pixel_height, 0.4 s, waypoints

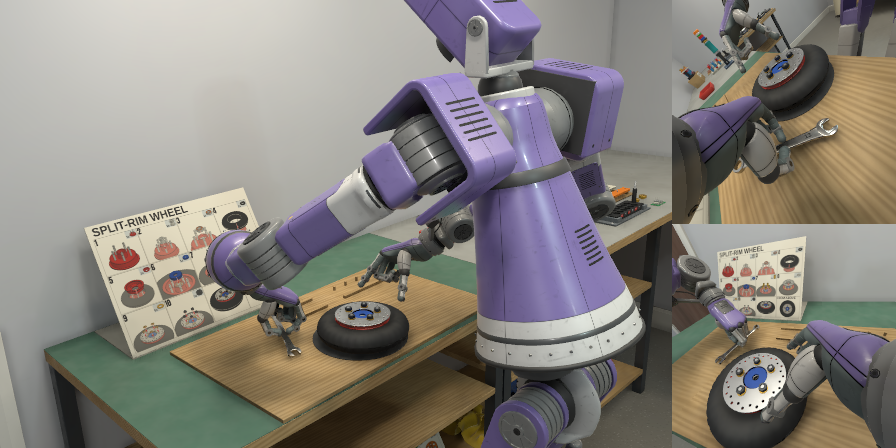R 71 609 1394, -46 76 -45, -70 0 72, 72, tips 15 -12 123, 15 105 124, 6 43 74, -10 40 66. L -144 685 1342, 1 100 0, -91 0 -41, 3, tips 18 -33 107, 19 -57 109, 6 -45 63, -10 -43 56. Base. Camera 709, -1 31 95, 100 5 0

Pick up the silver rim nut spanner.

R380288101500500500501t500500500i500501500m500500499r500500499 L282319025500446501497t501491495i501509495m500500500r500500500 B500500500
